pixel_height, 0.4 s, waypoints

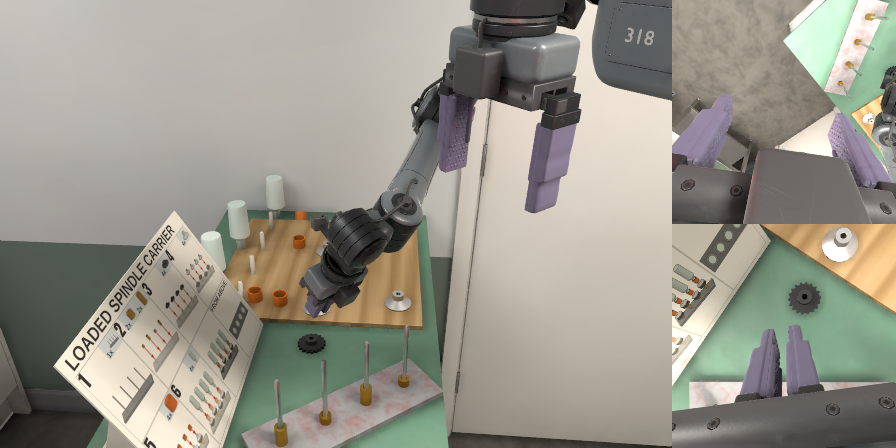R -40 584 785, -31 87 39, 78 0 63, 12. L 139 200 460, 0 100 0, -54 0 84, 94. Base. Camera 738, -1 47 88, 100 1 0

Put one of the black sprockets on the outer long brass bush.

R313309122500506500522 L493174538 B500500500
